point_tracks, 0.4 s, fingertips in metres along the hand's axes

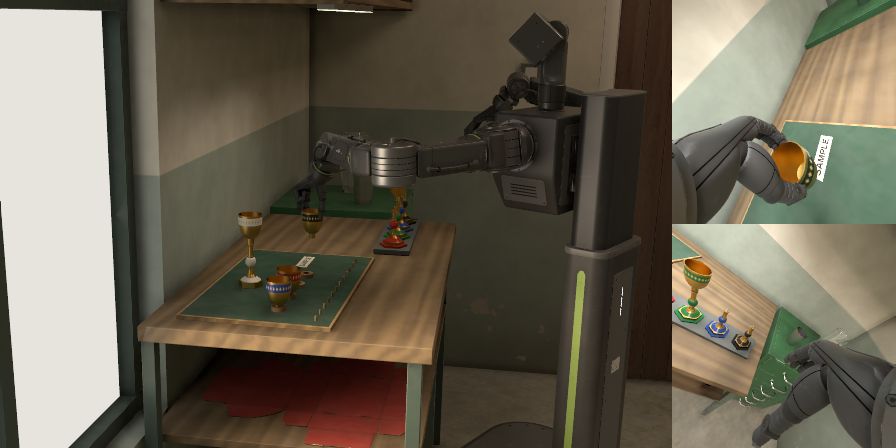R 445 -249 2641, -1 97 23, -90 -11 42, 81, tips 13 -10 103, 18 89 104, 3 90 105, -11 90 102, -24 88 86. L -59 -29 2187, -1 97 23, 65 18 -74, 48, tips 13 -8 104, 20 -68 106, 5 -69 105, -9 -35 49, -18 -35 45. Base. Camera 1394, 1 -97 -23
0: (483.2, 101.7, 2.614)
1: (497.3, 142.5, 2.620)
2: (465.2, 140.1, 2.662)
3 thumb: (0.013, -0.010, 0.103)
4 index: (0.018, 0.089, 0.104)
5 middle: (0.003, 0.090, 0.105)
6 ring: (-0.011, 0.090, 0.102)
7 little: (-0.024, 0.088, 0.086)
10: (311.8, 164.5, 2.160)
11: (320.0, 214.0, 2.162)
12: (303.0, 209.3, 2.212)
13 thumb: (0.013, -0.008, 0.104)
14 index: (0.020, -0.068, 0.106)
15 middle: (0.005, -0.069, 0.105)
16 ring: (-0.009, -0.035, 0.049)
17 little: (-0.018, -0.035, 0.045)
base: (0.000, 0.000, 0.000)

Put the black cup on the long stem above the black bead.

0: (483.2, 101.7, 2.614)
1: (497.3, 142.5, 2.621)
2: (465.2, 140.1, 2.663)
10: (326.4, 152.6, 2.272)
11: (331.6, 199.2, 2.278)
12: (320.6, 195.8, 2.320)
13 thumb: (0.013, -0.013, 0.104)
14 index: (0.020, -0.065, 0.106)
15 middle: (0.005, -0.067, 0.105)
16 ring: (-0.009, -0.035, 0.051)
17 little: (-0.017, -0.034, 0.047)
